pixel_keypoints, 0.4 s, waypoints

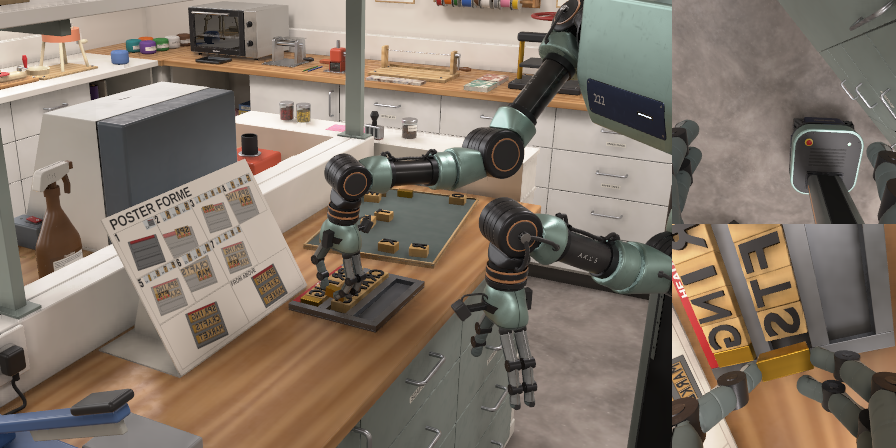R -3 124 1615, -10 90 42, 74 35 -57, 31, tips 0 -25 146, 12 27 147, -12 17 145. L 245 223 1245, 0 93 36, -29 -34 89, 126, tips 0 75 145, 12 -74 147, -12 -74 147. Base. Camera 760, 0 -93 -36

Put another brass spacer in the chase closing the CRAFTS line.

R505525504491599502505610507t500506498i500489497m500502500 L666612500 B500500500
